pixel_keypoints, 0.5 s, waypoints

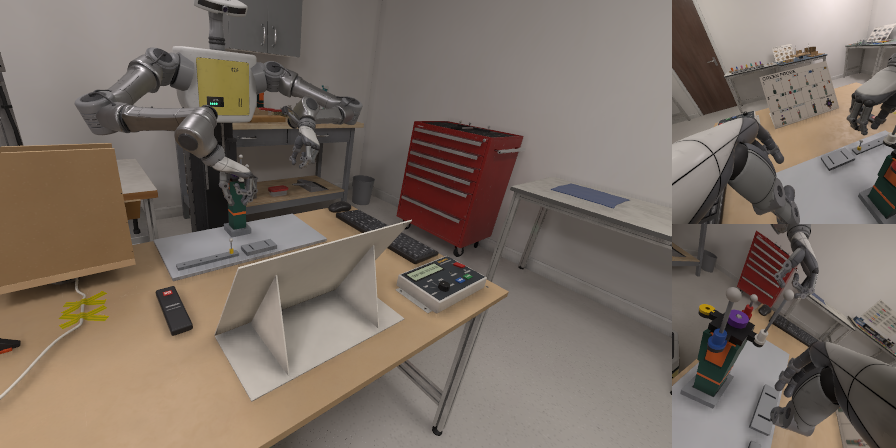R -300 -72 1001, -8 90 43, 86 -15 48, 22, tips 15 32 134, 26 70 135, 7 70 135, -11 43 71. L -140 -209 1173, -41 90 14, -60 -38 70, 20, tips 15 -25 122, 17 -76 124, 7 -47 80, -11 -43 71. Base. Camera 557, 10 -90 -42

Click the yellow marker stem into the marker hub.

R398468476394526474403521477t500500500i500500500m500501500r500500500 L473365500456409503464415497t500501500i500499499m500500499r500500500 B500500500
